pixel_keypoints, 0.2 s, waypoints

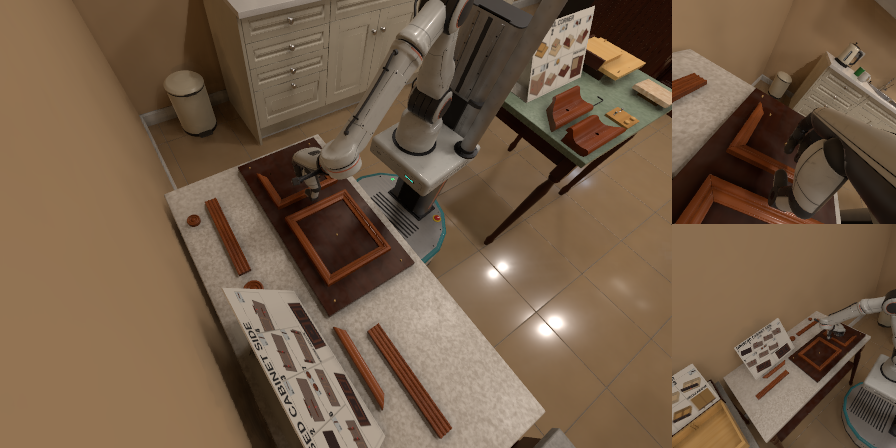R -101 -117 1013, -13 54 83, -47 -77 43, 17, tips 24 39 154, 24 95 156, 9 61 105, -14 57 94, -30 56 84. Base. Camera 873, 7 -51 -86

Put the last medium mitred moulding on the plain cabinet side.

R477405493476456483467437491t495485515i497516517m500500499r500501499l500500500 B500500500
